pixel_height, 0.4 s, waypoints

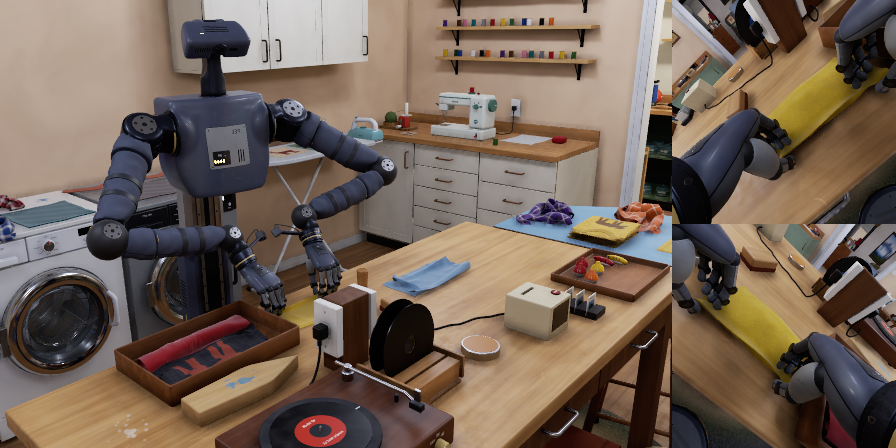R -180 719 1531, 6 100 3, 83 -3 -55, 17, tips 15 31 124, 21 63 125, 4 63 125, -13 64 121, -28 66 110. L -60 718 1644, -2 100 -6, -56 4 83, 17, tips 15 -31 124, 21 -62 125, 4 -63 125, -12 -63 122, -27 -66 110. Base. Camera 734, -1 30 95, 100 2 0

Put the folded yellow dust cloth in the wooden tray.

R271310014500500500489t500506500i500492500m500494500r500493500l500491500 L318291015500500500487t500493500i500508500m500507500r500508500l500509499 B500500500
